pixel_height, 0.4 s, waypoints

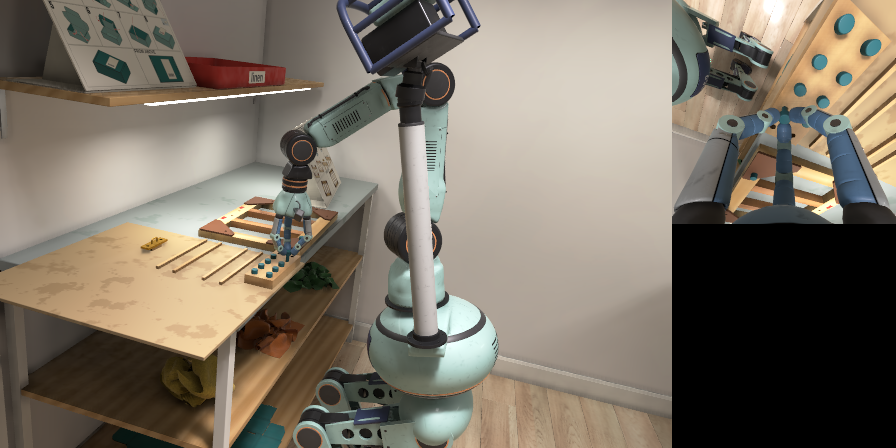R -62 471 1229, 0 100 0, -96 0 28, 11, tips 0 -14 147, 14 8 146, -10 6 147. Base. Camera 534, 4 31 95, 99 -12 0

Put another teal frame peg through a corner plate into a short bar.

R274231089500500500489t500502499i497499499m505497498 B500500500
